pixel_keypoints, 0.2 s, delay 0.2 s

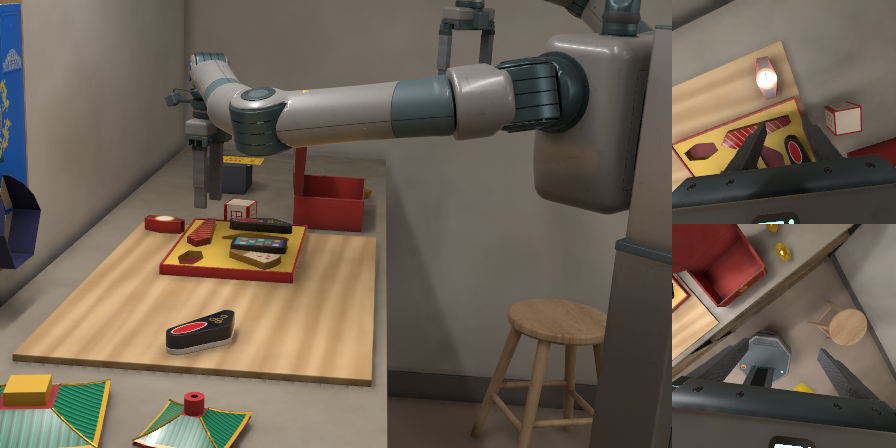R 286 -317 2047, -5 96 27, 73 -14 66, 128. L -261 -53 1860, -4 96 27, 27 -24 93, 65. Base. Camera 545, 5 -96 -27

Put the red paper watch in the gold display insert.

R630208500604291500645287500 L332378503344457501318469505 B500500500
